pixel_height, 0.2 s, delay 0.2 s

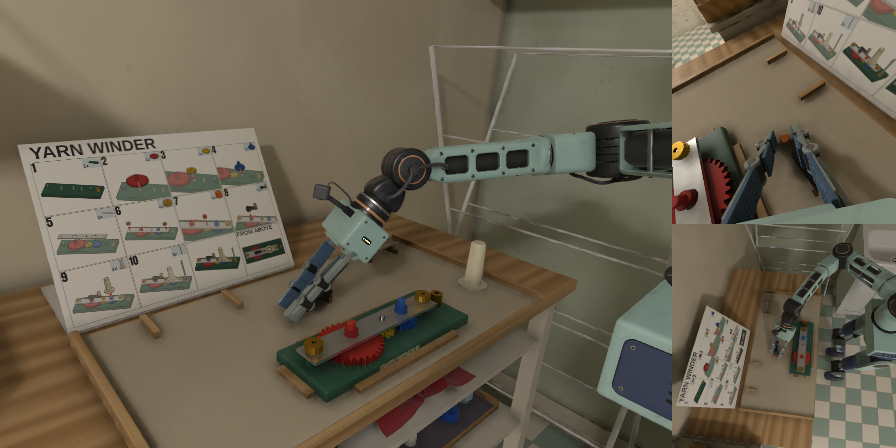R -50 379 671, -60 76 -23, -35 0 94, 28. Base. Camera 416, 2 34 94, 100 -4 0

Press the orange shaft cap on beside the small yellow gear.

R293301037500501500480 B500500500
